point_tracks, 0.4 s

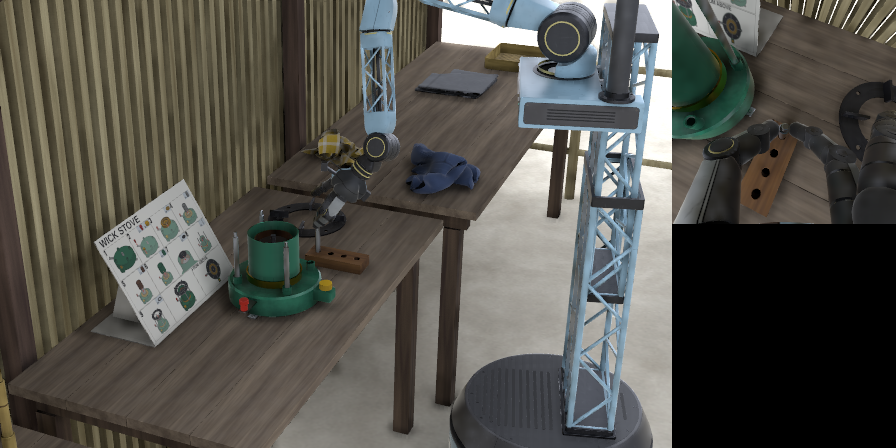R -46 -16 3000, -62 70 35, 2 -43 90, 12, tips 0 -18 176, 30 121 161, 0 17 179, -30 125 157. Base. Camera 1420, 0 -90 -43
0: (345.0, 187.2, 2.958)
1: (318.5, 219.9, 2.986)
2: (318.8, 215.0, 3.014)
3: (0.000, -0.018, 0.176)
4: (0.030, 0.121, 0.161)
5: (0.000, 0.017, 0.179)
6: (-0.030, 0.125, 0.157)
base: (0.000, 0.000, 0.000)

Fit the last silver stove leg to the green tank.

0: (345.1, 187.1, 2.957)
1: (318.6, 218.9, 2.991)
2: (318.8, 215.9, 3.009)
3: (0.000, 0.002, 0.166)
4: (0.030, 0.118, 0.163)
5: (0.000, -0.015, 0.162)
6: (-0.030, 0.118, 0.162)
